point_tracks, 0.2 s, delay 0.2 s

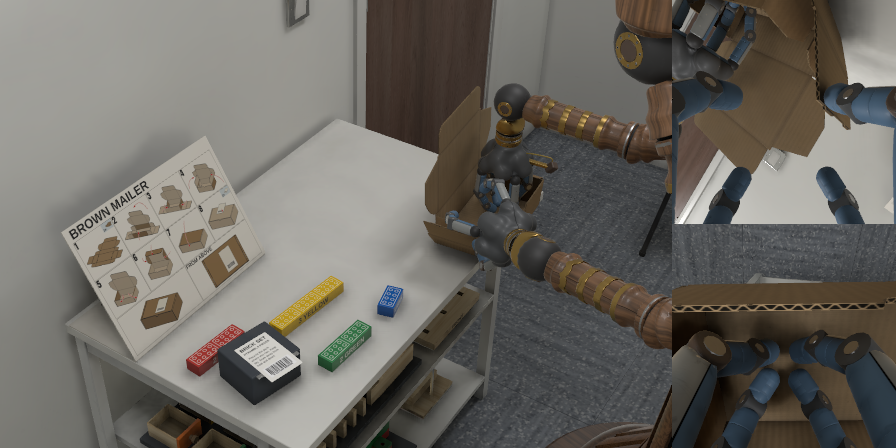R 393 -45 2418, 1 80 61, -97 16 -20, 20, tips 0 -19 179, 20 0 179, -1 21 179, -20 0 179. L 305 -13 2125, -24 -27 93, -10 96 26, 99, tips 0 59 179, 60 0 179, 0 -60 179, -59 0 179. Base. Camera 1445, -1 -80 -60
0: (504.9, 162.1, 2.345)
1: (508.2, 202.8, 2.422)
2: (492.3, 205.5, 2.414)
3: (0.000, -0.019, 0.179)
4: (0.020, 0.000, 0.179)
5: (-0.001, 0.021, 0.179)
6: (-0.020, 0.000, 0.179)
10: (503.8, 233.0, 2.013)
11: (477.0, 243.9, 2.140)
12: (484.9, 189.2, 2.109)
13: (0.000, 0.059, 0.179)
14: (0.060, 0.000, 0.179)
15: (0.000, -0.060, 0.179)
16: (-0.059, 0.000, 0.179)
base: (0.000, 0.000, 0.000)

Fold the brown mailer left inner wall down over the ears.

0: (505.4, 167.5, 2.353)
1: (509.8, 207.9, 2.429)
2: (491.6, 210.9, 2.420)
3: (0.000, -0.024, 0.181)
4: (0.023, 0.002, 0.181)
5: (-0.001, 0.022, 0.181)
6: (-0.022, -0.001, 0.180)
10: (489.2, 261.9, 1.975)
11: (466.8, 275.7, 2.102)
12: (469.3, 218.9, 2.077)
13: (0.000, 0.060, 0.179)
15: (0.000, -0.059, 0.179)
16: (-0.060, 0.000, 0.179)
